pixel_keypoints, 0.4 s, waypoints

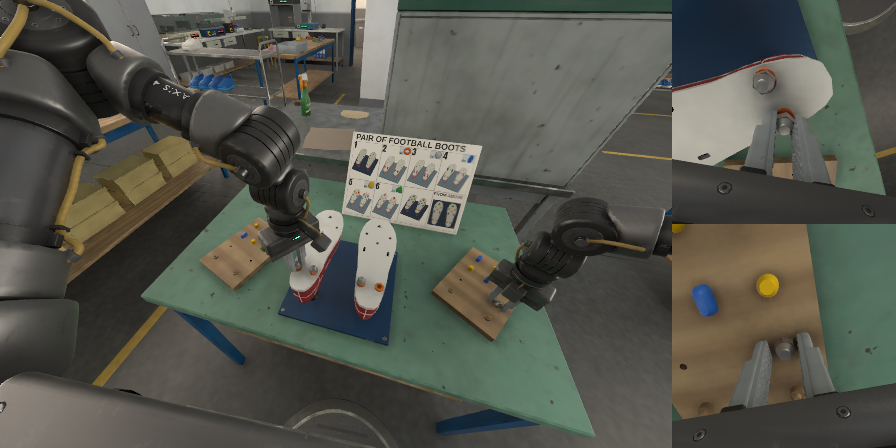R 427 207 589, 0 71 71, 65 54 -54, 25. L -90 88 509, 0 71 71, -79 43 -44, 15. Base. Camera 593, 0 -71 -71

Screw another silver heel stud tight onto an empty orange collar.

R687579500 L452501500455556516464556485
